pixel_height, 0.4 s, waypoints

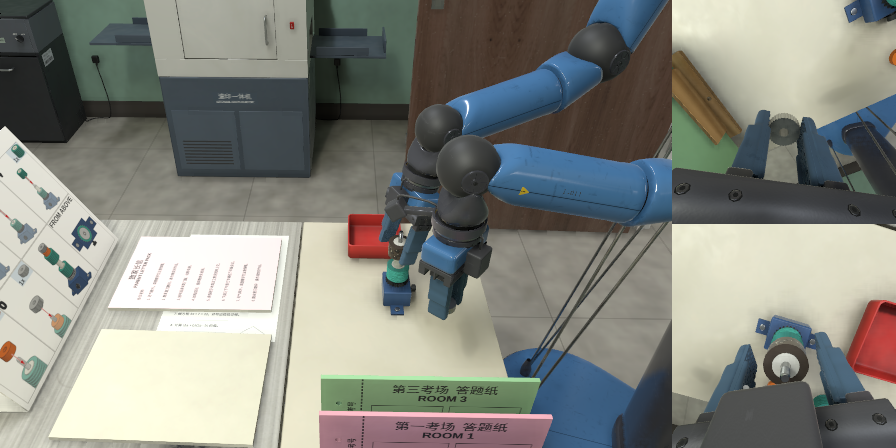R 110 625 774, -23 97 -11, -43 0 90, 60. L 159 574 586, 0 100 0, 64 0 77, 29. Base. Camera 746, 0 60 80, 100 0 0

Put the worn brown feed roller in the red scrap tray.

R397245121500500500460 L445300172500500500471 B500500500
